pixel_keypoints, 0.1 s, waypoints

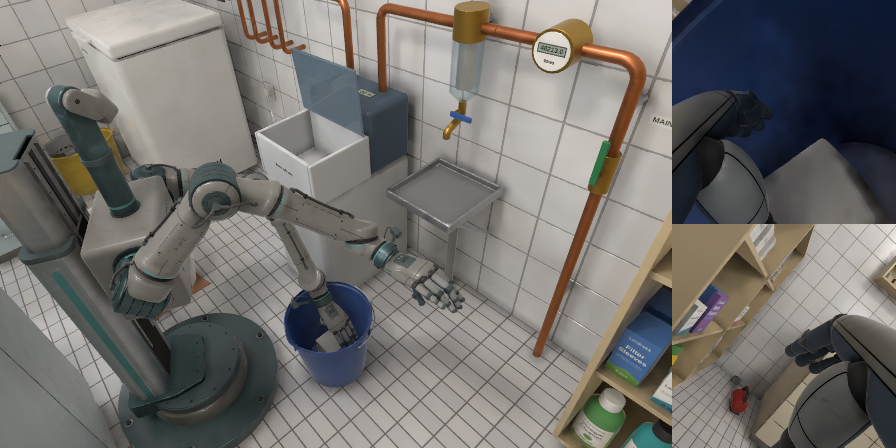R 224 165 939, 52 83 18, 53 -15 -83, 93, tips 15 -10 122, 21 103 119, 4 105 123, -13 105 119, -28 102 98. L -7 379 1428, 6 76 64, -63 -47 62, 93, tips 14 24 115, 21 -118 110, 4 -119 115, -13 -120 111, -29 -114 88. Camera 1366, -10 -75 -65

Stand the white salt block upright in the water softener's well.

R575544500 L494639505t501501500i500500500m500500500r500500500l500500500
